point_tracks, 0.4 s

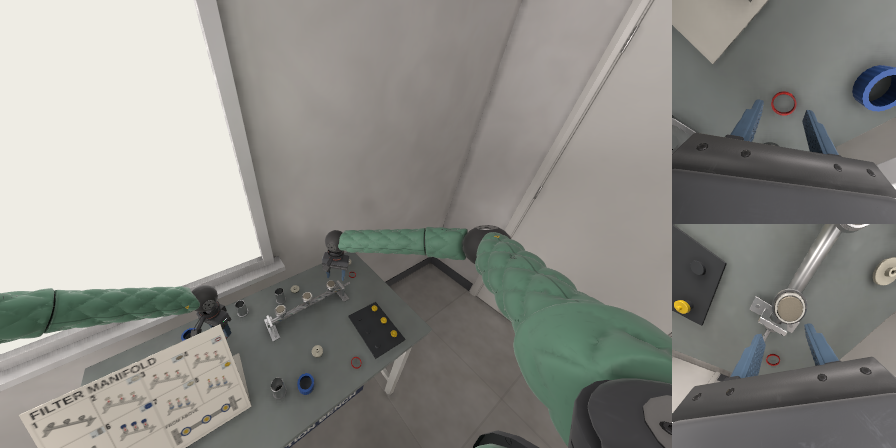R -1 237 1018, 0 81 59, -98 -13 18, 56. L -456 424 894, 0 81 59, -93 -21 29, 56. Base. Camera 1709, 0 -81 -59
0: (334.9, 256.0, 0.947)
1: (343.1, 276.5, 1.011)
2: (326.7, 273.7, 1.024)
10: (210.8, 312.0, 0.823)
11: (213.3, 326.0, 0.905)
12: (228.2, 332.7, 0.883)
base: (0.000, 0.000, 0.000)

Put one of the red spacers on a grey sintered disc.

0: (346.6, 251.3, 1.023)
1: (353.6, 269.0, 1.095)
2: (338.0, 269.6, 1.092)
10: (211.1, 311.9, 0.824)
11: (213.5, 325.9, 0.906)
12: (228.4, 332.6, 0.884)
